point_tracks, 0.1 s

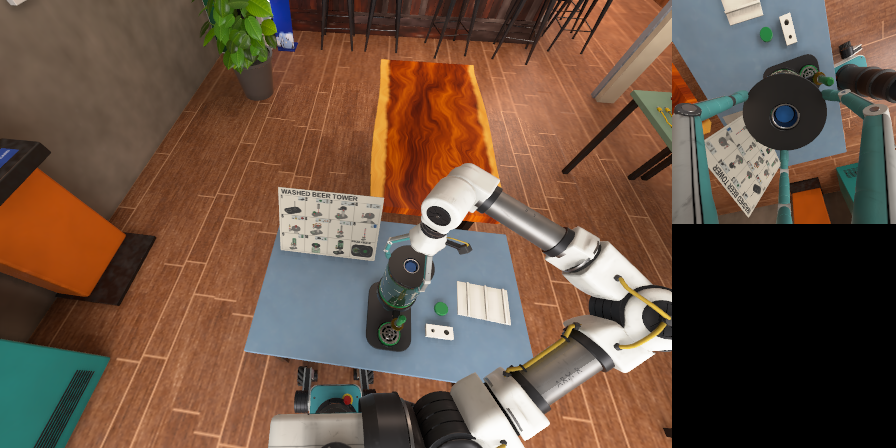R 212 115 770, 0 53 85, -83 48 -30, 120, tips 0 -65 199, 59 34 200, -58 34 200. Base. Camera 1114, 0 -53 -85
0: (422.3, 244.4, 0.668)
1: (428.9, 251.4, 0.791)
2: (391.6, 277.7, 0.749)
3: (0.000, -0.065, 0.199)
4: (0.059, 0.034, 0.200)
5: (-0.058, 0.034, 0.200)
base: (0.000, 0.000, 0.000)

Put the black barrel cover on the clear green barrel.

0: (421.8, 245.5, 0.673)
1: (426.6, 253.5, 0.793)
2: (393.4, 276.9, 0.756)
3: (0.000, -0.047, 0.199)
4: (0.031, 0.019, 0.199)
5: (-0.031, 0.020, 0.199)
